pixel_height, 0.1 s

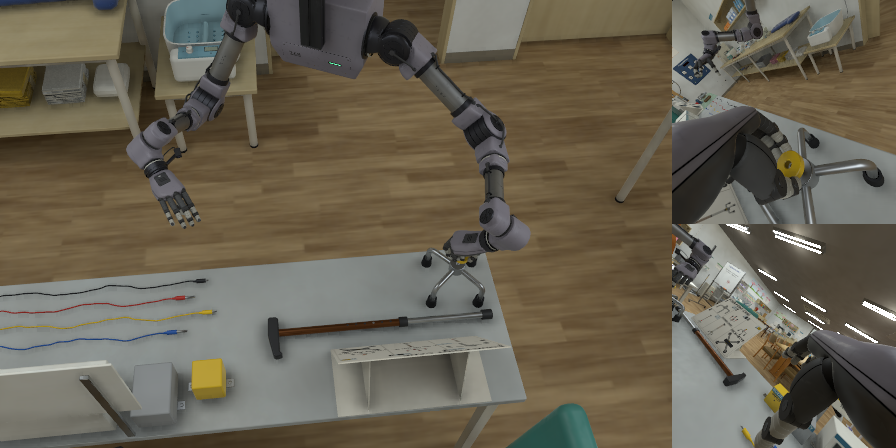R -389 1412 1021, 33 82 -47, 47 -58 -67, 96, tips 15 -12 123, 26 105 124, 5 106 125, -16 106 122, -40 102 103. L 376 1511 960, 0 100 0, 91 0 -40, 32, tips 16 -19 124, 22 -67 125, 5 -66 125, -12 -43 55, -28 -40 51. Base. Camera 1669, 1 82 58, 100 -1 0

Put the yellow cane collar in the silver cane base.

R187214256t500500500i500500500m500500500r500500500l500500500 L458255155499500500486t502481496i499509498m500508497r500500500l500501501 B500500500
